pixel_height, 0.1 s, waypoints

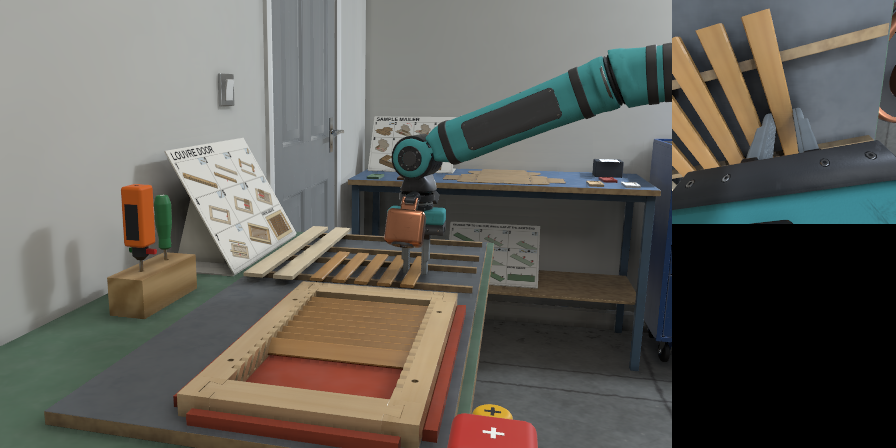R 160 346 1264, 0 100 0, 96 0 -26, 25. Camera 387, 0 20 98, 100 0 0

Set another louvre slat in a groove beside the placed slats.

R415253071499501500475
